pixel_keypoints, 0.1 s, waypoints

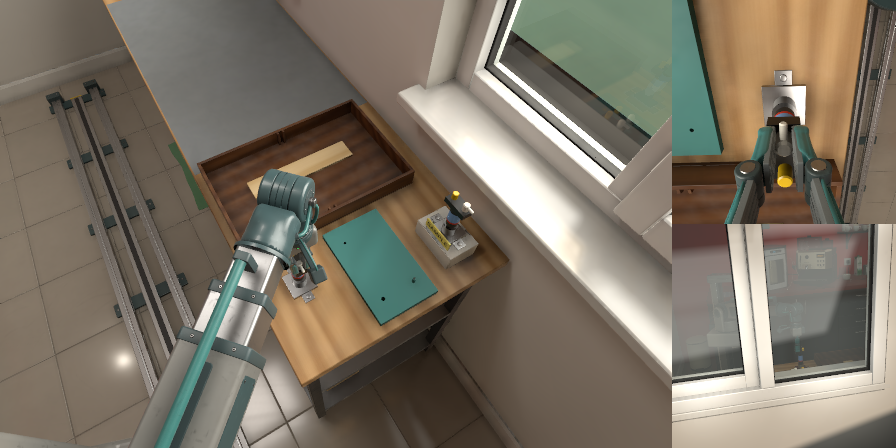R -73 77 835, 1 53 85, -86 44 -26, 13. Base. Camera 1659, -1 -53 -85

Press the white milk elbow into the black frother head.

R457510501472549503452566499 B500500500
